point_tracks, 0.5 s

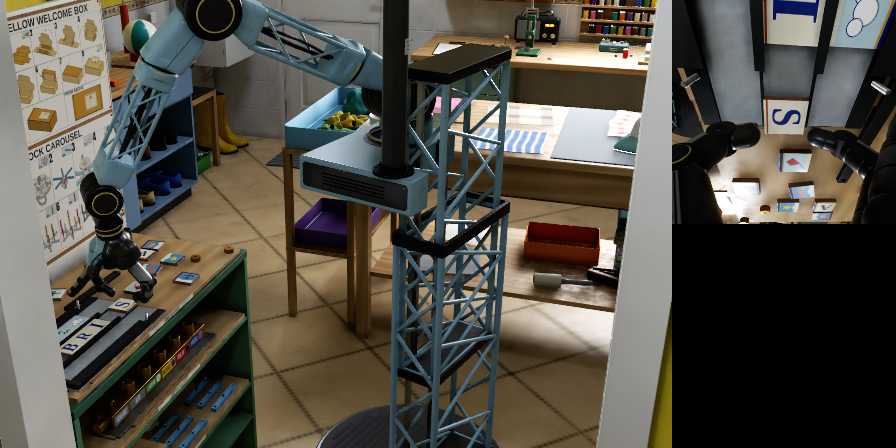R -491 169 1978, 4 84 55, -94 -15 30, 49, tips 0 -37 158, 30 121 160, 0 35 160, -30 124 157. Base. Camera 978, -1 -92 -40
0: (114.0, 253.5, 1.912)
1: (136.3, 298.4, 1.968)
2: (110.7, 293.1, 1.988)
3: (0.000, -0.037, 0.158)
4: (0.030, 0.121, 0.160)
5: (0.000, 0.035, 0.160)
6: (-0.030, 0.124, 0.157)
base: (0.000, 0.000, 0.000)

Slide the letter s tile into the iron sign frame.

0: (118.8, 246.1, 1.911)
1: (137.6, 289.9, 1.976)
2: (107.1, 290.3, 1.968)
4: (0.030, 0.125, 0.156)
5: (0.000, 0.035, 0.161)
6: (-0.030, 0.124, 0.158)
